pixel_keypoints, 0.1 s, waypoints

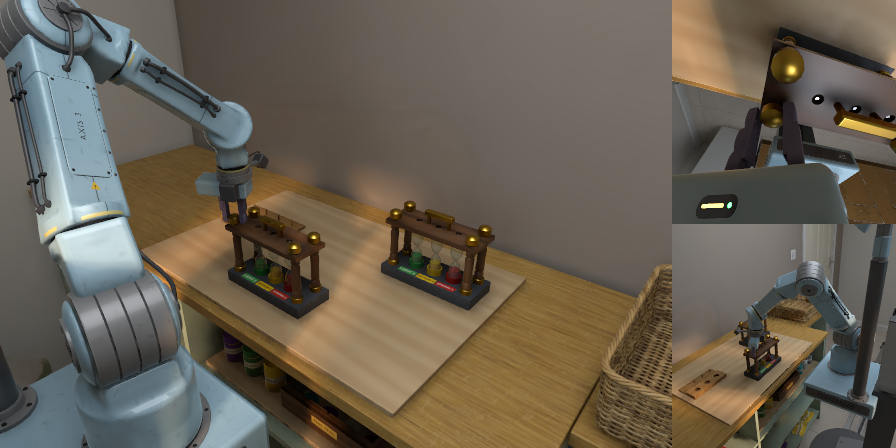R -196 -15 1023, 2 84 54, 98 11 -20, 25. Base. Camera 614, -1 -89 -45

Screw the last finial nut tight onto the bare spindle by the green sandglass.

R389410498400488496403494489 B500500500
